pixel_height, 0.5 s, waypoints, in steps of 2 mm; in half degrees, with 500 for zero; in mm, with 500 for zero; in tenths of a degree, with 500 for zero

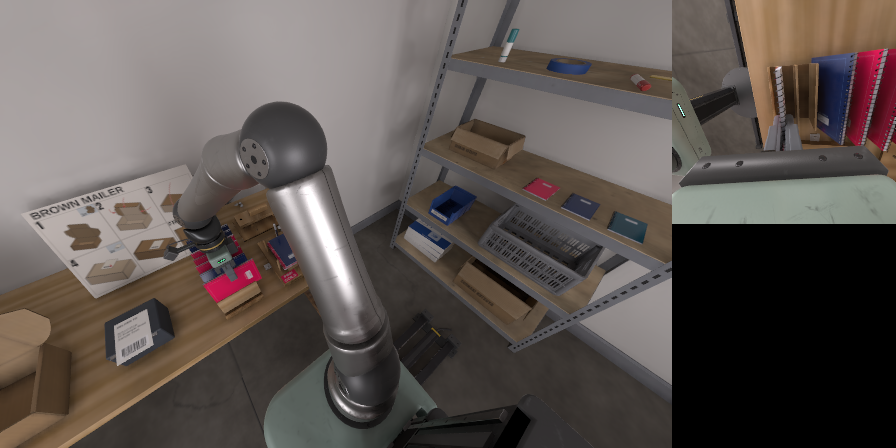R -299 568 339, 11 98 -14, -60 17 78, 4. Base. Camera 1490, 0 72 69, 100 0 0

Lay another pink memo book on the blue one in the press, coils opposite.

R246246499517470507497 B500500500
